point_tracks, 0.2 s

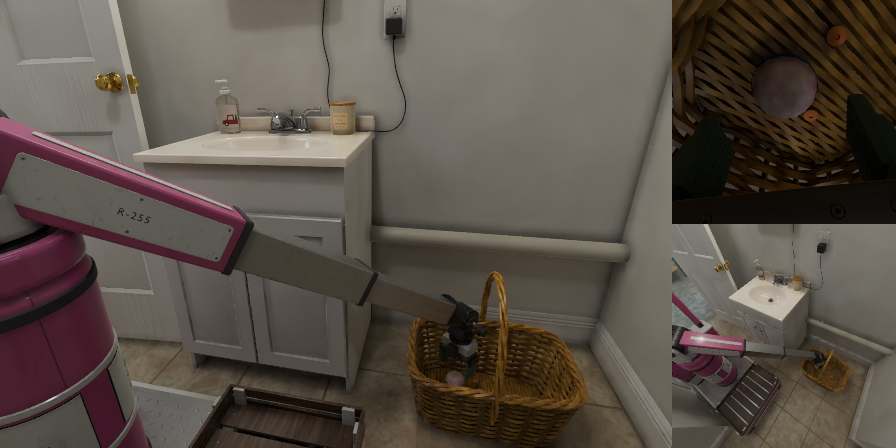R 388 453 1184, 1 93 36, 61 28 -74, 86. Camera 979, -3 -93 -37
0: (459.9, 332.9, 1.141)
1: (442.0, 354.8, 1.223)
2: (470.1, 373.3, 1.144)

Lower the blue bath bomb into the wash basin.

0: (459.6, 336.4, 1.147)
1: (442.0, 358.7, 1.226)
2: (469.0, 376.6, 1.151)
